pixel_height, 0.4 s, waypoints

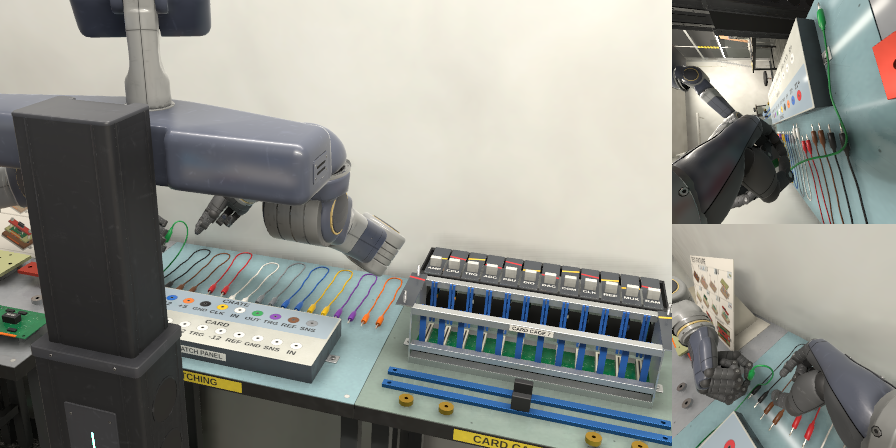R -292 641 1487, -67 72 -19, -14 14 98, 12, tips 15 28 124, 15 65 125, 6 44 75, -10 40 66, -21 39 60. L -367 688 1478, 70 66 27, -36 1 93, 0, tips 18 -38 106, 19 -52 107, 6 -45 62, -10 -43 56, -22 -42 51. Base. Camera 787, 0 39 92, 100 -1 0

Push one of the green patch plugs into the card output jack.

R186234119496502512501t500499500i500501500m500500500r500500499l500500499 L170244099503502494500t501496498i501505497m500500500r500500500l501502500 B501500500
